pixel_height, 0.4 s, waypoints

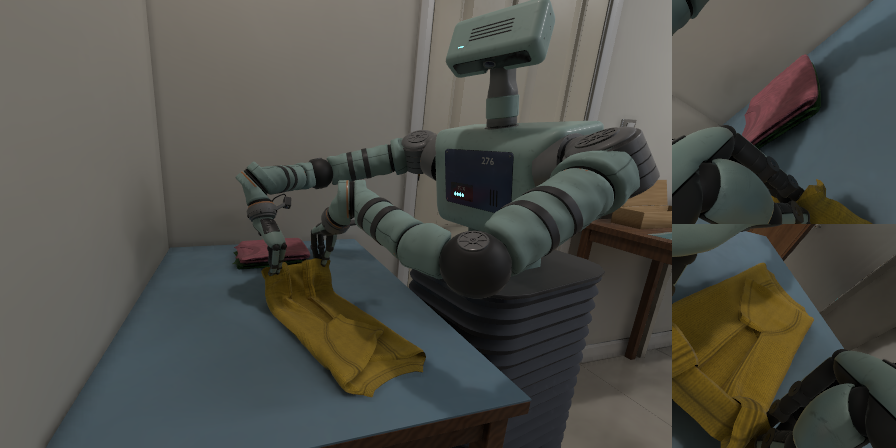R -124 283 681, -4 100 7, 50 8 -86, 2, tips 12 26 105, 18 40 105, 3 40 106. L -25 284 756, -5 100 7, 64 9 -76, 1, tips 11 -29 105, 18 -41 105, 7 -43 105. Base. Camera 371, 1 25 97, 100 -4 0

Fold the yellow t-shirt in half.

R281260122504499504498t505538481i496477486m501487492 L330250121505500502499t507463480i497524486m497510494 B500500500
